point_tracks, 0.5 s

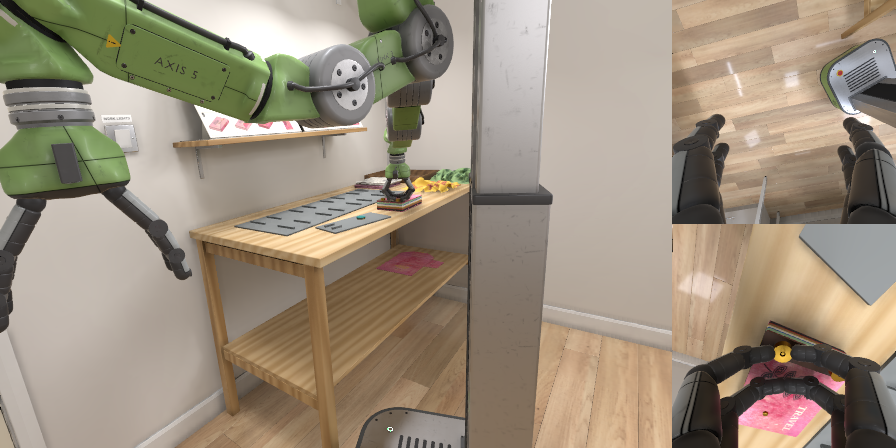R 243 -92 1407, 9 93 35, -97 0 25, 14, tips 19 -15 130, 18 14 130, -18 5 129, -18 -5 129. L -233 59 354, 7 96 25, 79 -21 57, 126, tips 18 74 147, 18 -74 147, -18 -74 147, -18 74 147. Base. Camera 324, -7 -96 -25
0: (396.6, 168.9, 1.365)
1: (402.0, 199.2, 1.403)
2: (393.2, 199.4, 1.411)
3: (0.019, -0.015, 0.130)
4: (0.018, 0.014, 0.130)
5: (-0.018, 0.005, 0.129)
6: (-0.018, -0.005, 0.129)
10: (64.5, 159.3, 0.323)
11: (175.0, 262.8, 0.395)
12: (-2.3, 309.1, 0.312)
13: (0.018, 0.074, 0.147)
14: (0.018, -0.074, 0.147)
15: (-0.018, -0.074, 0.147)
16: (-0.018, 0.074, 0.147)
base: (0.000, 0.000, 0.000)

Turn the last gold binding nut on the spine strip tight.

0: (397.8, 169.0, 1.360)
1: (402.8, 200.3, 1.382)
2: (401.0, 199.4, 1.401)
3: (0.019, -0.002, 0.122)
4: (0.018, -0.007, 0.118)
5: (-0.018, -0.012, 0.117)
6: (-0.018, 0.011, 0.117)
10: (64.2, 159.4, 0.323)
11: (174.9, 262.9, 0.395)
12: (-2.5, 309.4, 0.312)
